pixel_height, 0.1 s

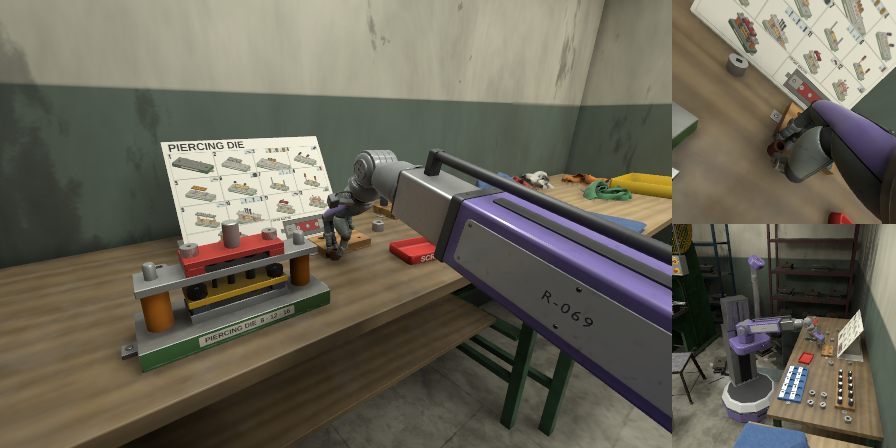R 0 293 667, 0 100 0, -56 0 83, 12, tips 15 33 121, 24 63 123, 6 58 121, -8 29 72, -16 30 62. Base. Camera 323, 0 33 95, 100 0 0

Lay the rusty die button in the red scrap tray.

R340234065500500500488t501507499i499494499m500499500r500499496l500500497 B500500500
